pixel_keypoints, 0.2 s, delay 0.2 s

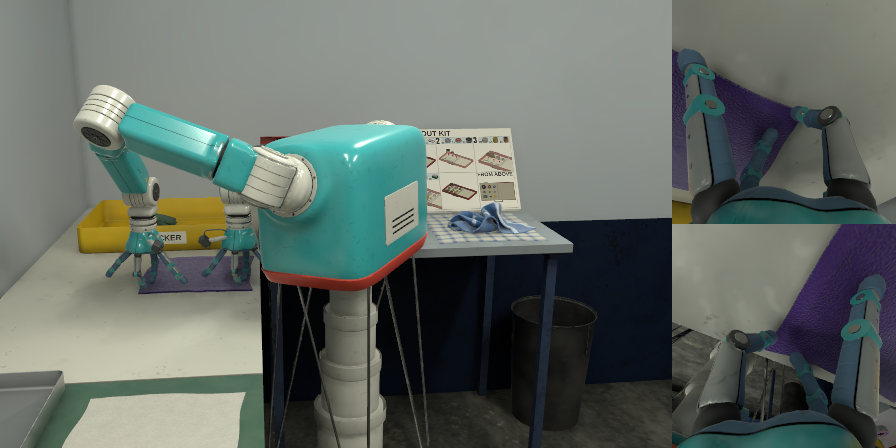R -222 128 1610, 1 97 25, 19 -25 95, 24, tips 0 -19 123, 90 0 114, 0 19 123, -92 0 112. L -439 134 1593, 0 97 25, -20 25 -95, 25, tips 0 19 123, 92 0 112, 0 -19 123, -96 0 108. Base. Camera 573, 0 -97 -26

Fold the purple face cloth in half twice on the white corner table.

R403510501401589499408578503t500500500i504500496m500500500r496500496 L308514501306594499317582503t500500500i504500496m500500500r500500500 B500500500
